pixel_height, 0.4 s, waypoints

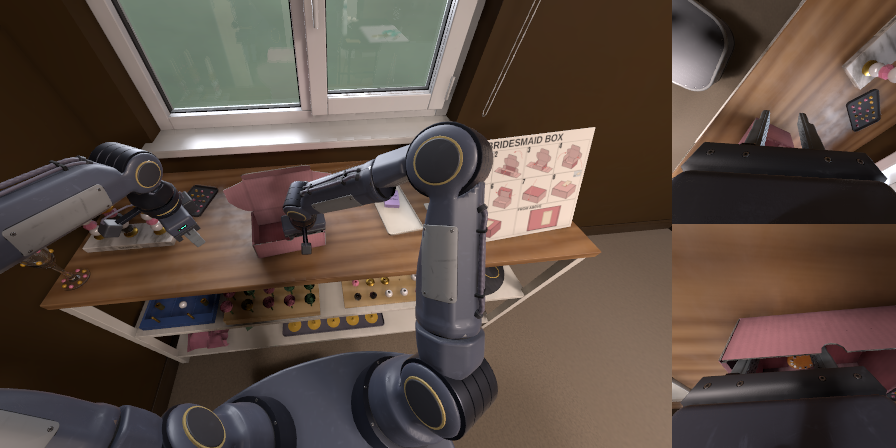R -93 599 455, -8 95 30, -97 0 -24, 63. L -334 461 353, -4 98 17, -70 -15 70, 40. Base. Head -14 50. Camera 623, 0 77 64, 100 0 0

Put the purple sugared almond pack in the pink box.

R303217101 B500500500
